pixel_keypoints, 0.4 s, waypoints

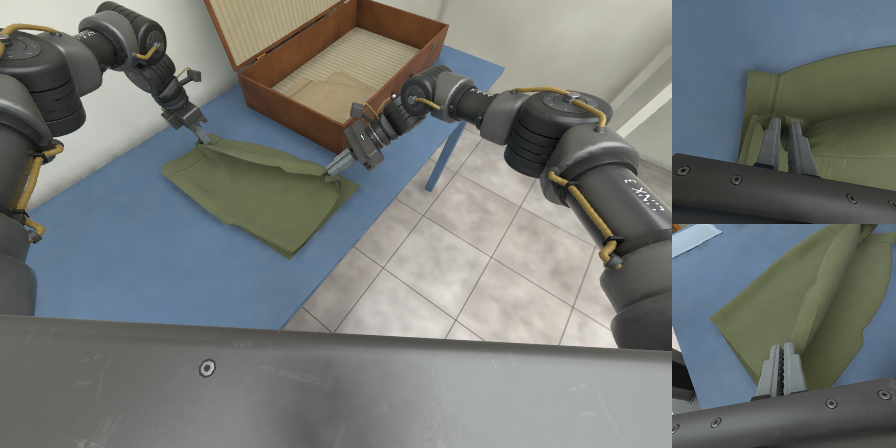R -8 -138 680, -77 52 36, -32 -82 47, 3. L -372 -242 760, 9 40 91, 78 55 -31, 10. Base. Head 3 60. Camera 602, 0 -50 -87

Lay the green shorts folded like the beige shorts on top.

R535376509500433496492407521 L342322506375380498361365511 B500500500
